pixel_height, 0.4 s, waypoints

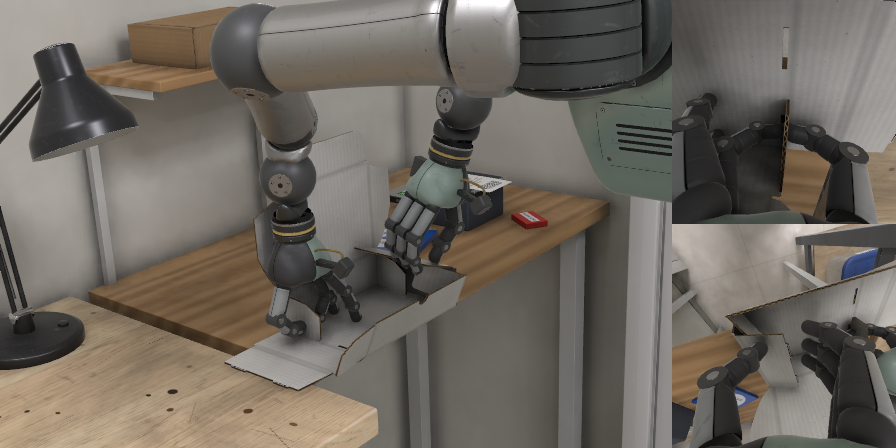R 94 520 1387, -27 96 5, -75 -18 -64, 39, tips 0 -28 144, 23 28 146, 0 28 147, -23 28 147. L -79 606 1332, 4 100 4, -69 5 -72, 0, tips 0 10 127, 23 -80 144, 0 -5 130, -23 -81 144. Base. Camera 616, -2 32 95, 100 6 0

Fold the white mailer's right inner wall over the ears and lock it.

R421250100499500500481t500507500i500501500m500499500r500500500 L306338000498500501500t500485491i500502501m500525481r500502501 B500500500
